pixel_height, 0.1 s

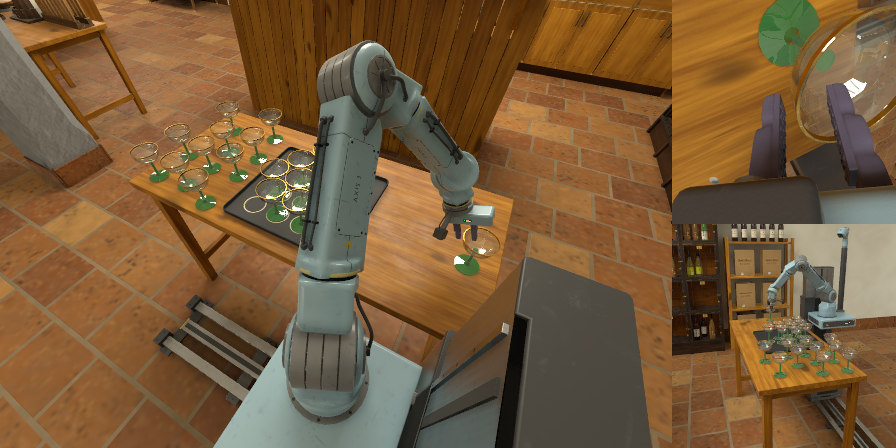R 330 597 468, 34 92 -19, 81 -39 -44, 27. Base. Camera 706, 0 76 64, 100 0 0

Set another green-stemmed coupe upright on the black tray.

R461238094500500500500
